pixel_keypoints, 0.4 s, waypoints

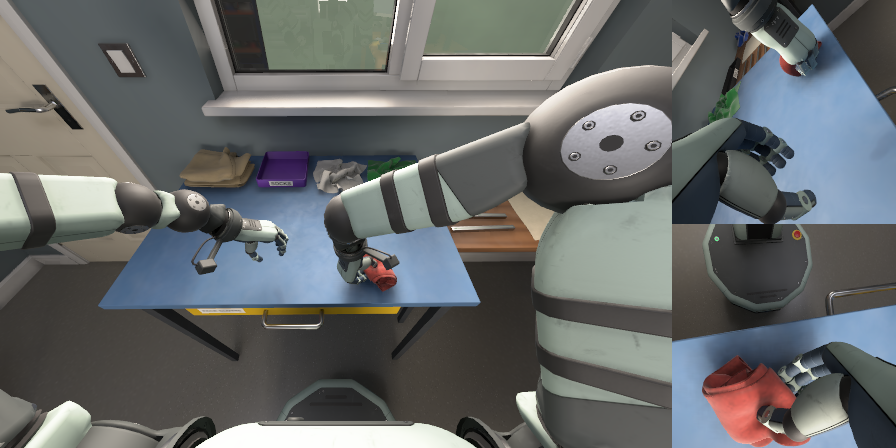R 79 109 532, 64 16 75, -58 75 33, 19, tips 13 23 104, 18 56 105, 3 55 105, -11 54 102. L -154 71 522, 1 65 76, -91 32 -27, 36, tips 13 -15 104, 18 -64 105, 3 -63 105, -11 -64 102. Base. Head 0 49. Camera 1328, 0 -66 -75

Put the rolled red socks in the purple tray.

R500565491535560497527574492t500501500i500499500m500500500r500500500 L419493500423549502444538498t500500500i500500500m500500500r500500500 B500500500
